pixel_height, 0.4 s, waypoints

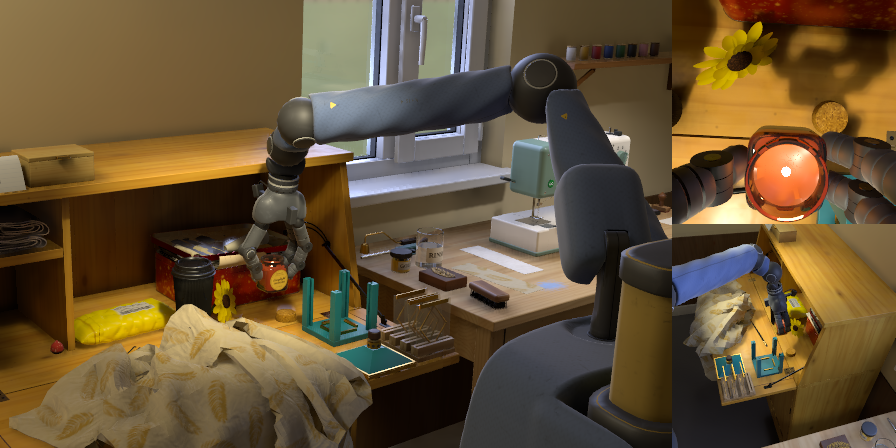R -109 610 1848, -11 98 16, 80 -1 60, 45, tips 0 -34 176, 15 34 178, -15 35 178. Base. Camera 740, 1 27 96, 100 -3 0

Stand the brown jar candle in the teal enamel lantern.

R304248178499500499485t500514497i500490498m500488498 B500500500
